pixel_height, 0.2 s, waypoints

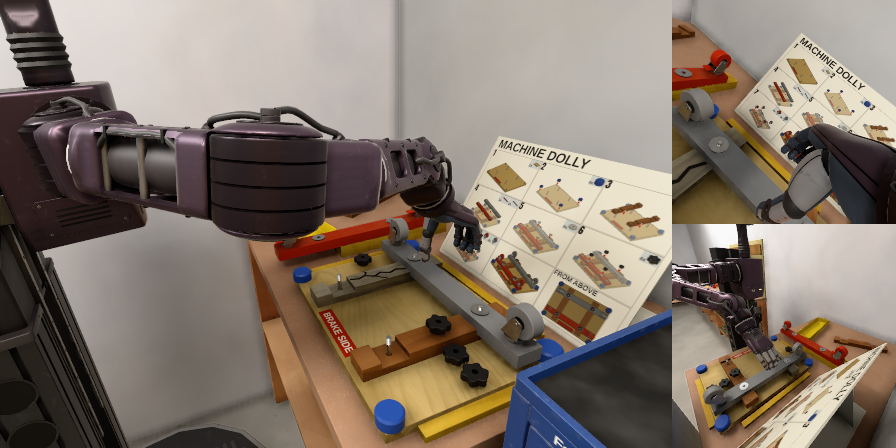R 161 317 582, -4 99 11, 87 -2 50, 62, tips 13 2 104, 18 76 105, 4 77 105, -11 77 102, -23 78 90. Base. Camera 435, -3 41 91, 100 7 0

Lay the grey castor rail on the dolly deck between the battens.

R443266084500500500499t500499500i500500500m500500500r500500500l500500500
